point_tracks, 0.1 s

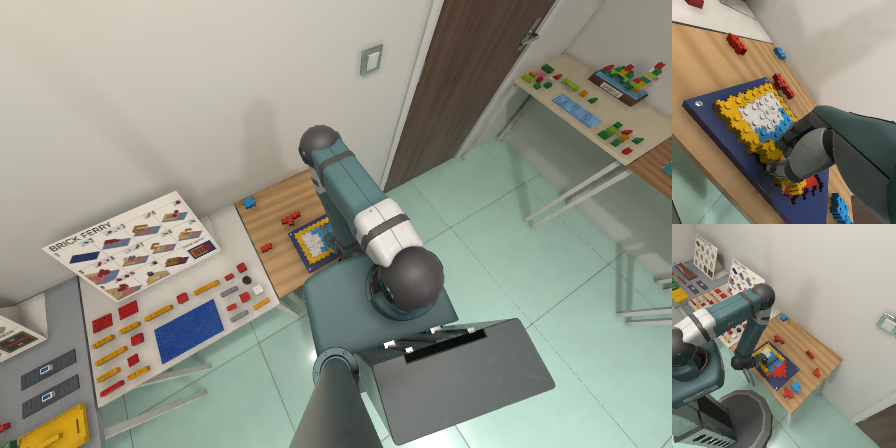R -9 93 999, 6 32 94, -61 -74 29, 17, tips 16 29 125, 21 62 127, 4 59 126. Base. Camera 994, 0 -42 -91
0: (330.4, 238.0, 0.886)
1: (335.5, 249.5, 0.994)
2: (330.0, 242.5, 1.005)
3: (0.016, 0.029, 0.125)
4: (0.021, 0.062, 0.127)
5: (0.004, 0.059, 0.126)
base: (0.000, 0.000, 0.000)

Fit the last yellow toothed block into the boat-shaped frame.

0: (330.5, 238.4, 0.889)
1: (334.5, 248.4, 0.999)
2: (331.2, 244.2, 1.006)
3: (0.015, 0.038, 0.123)
4: (0.021, 0.060, 0.126)
5: (0.005, 0.052, 0.123)
